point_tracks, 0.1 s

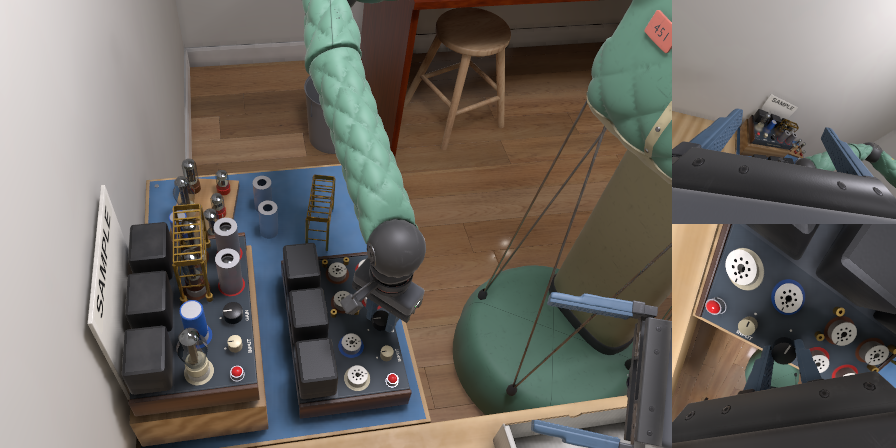R 81 167 1116, -5 63 78, -80 -49 34, 30. L 208 132 601, -96 -16 22, 21 -95 25, 110. Base. Camera 1061, 4 -62 -78
0: (388.5, 279.8, 1.023)
1: (392.3, 325.1, 1.108)
2: (369.0, 309.8, 1.125)
10: (689.7, 389.3, 0.574)
11: (561.4, 295.5, 0.617)
12: (543.9, 431.9, 0.585)
base: (0.000, 0.000, 0.000)

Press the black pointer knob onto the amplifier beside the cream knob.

0: (388.0, 282.1, 1.029)
1: (389.5, 325.6, 1.115)
2: (370.8, 313.3, 1.129)
10: (689.7, 389.0, 0.574)
11: (561.3, 295.3, 0.617)
12: (543.9, 431.7, 0.585)
